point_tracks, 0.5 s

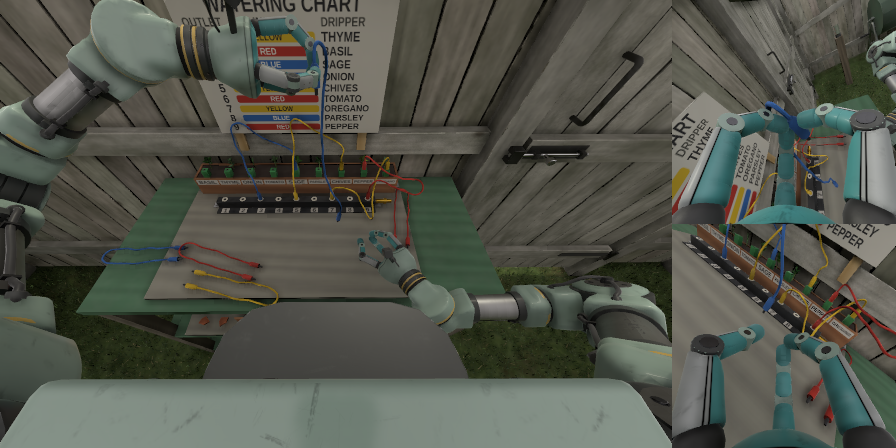R 101 39 625, -45 -58 68, 89 -32 32, 17, tips 0 -34 147, 7 4 147, -7 3 146. L -28 -244 349, 96 -8 27, 22 80 -56, 7, tips 0 24 131, 5 1 132, -5 0 131. Base. Head 0 53. Camera 632, 0 -60 -80
0: (398.9, 267.7, 0.544)
1: (365.5, 239.4, 0.619)
2: (376.6, 234.9, 0.631)
3: (0.000, -0.034, 0.147)
4: (0.007, 0.004, 0.147)
5: (-0.007, 0.003, 0.146)
10: (234.2, 57.4, 0.317)
11: (318.9, 70.1, 0.342)
12: (315.9, 63.1, 0.357)
13: (0.000, 0.024, 0.131)
14: (0.005, 0.001, 0.132)
15: (-0.005, 0.000, 0.131)
base: (0.000, 0.000, 0.000)
head: (-0.002, 0.921)

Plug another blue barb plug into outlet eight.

0: (398.9, 267.7, 0.544)
1: (365.7, 239.3, 0.619)
2: (376.5, 235.0, 0.631)
5: (-0.006, 0.003, 0.145)
10: (234.2, 57.4, 0.317)
11: (319.7, 71.9, 0.338)
12: (315.2, 61.4, 0.361)
13: (0.000, 0.012, 0.124)
14: (-0.018, 0.011, 0.106)
15: (0.019, 0.011, 0.107)
head: (0.000, 0.920)
